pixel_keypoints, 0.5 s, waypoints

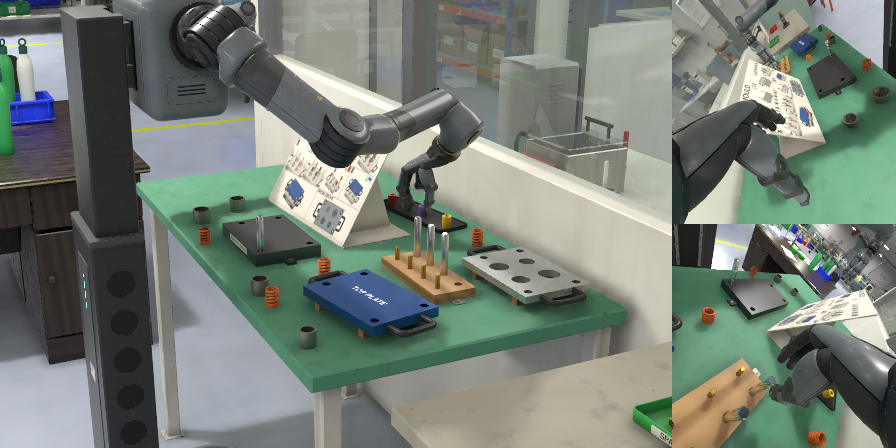R 180 -44 2195, -1 95 33, -69 -24 69, 36, tips 16 21 124, 26 73 125, 6 73 125, -13 40 67. L -208 -332 2694, 0 95 32, -64 -24 73, 96, tips 17 13 122, 29 -106 123, 6 -107 125, -18 -107 121. Base. Camera 828, -1 -94 -33

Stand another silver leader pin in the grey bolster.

R582399500587479502572472498t501507500i499493500m500495500r500500500 L422251500 B500500500
